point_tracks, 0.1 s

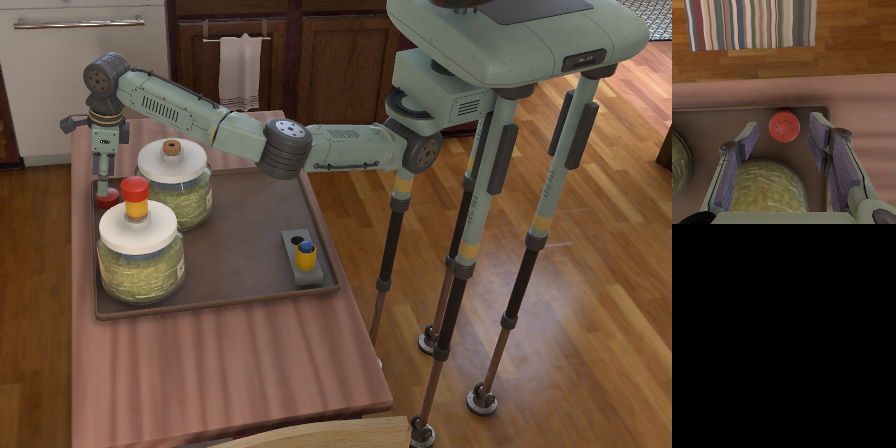R -489 -95 1602, -22 77 60, -21 -64 74, 63. Base. Camera 1060, 9 -77 -64
0: (104.2, 129.3, 1.530)
1: (101.6, 189.6, 1.571)
2: (102.3, 166.1, 1.632)
base: (0.000, 0.000, 0.000)

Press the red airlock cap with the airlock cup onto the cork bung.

0: (104.3, 129.2, 1.531)
1: (101.7, 189.4, 1.572)
2: (102.3, 165.9, 1.633)
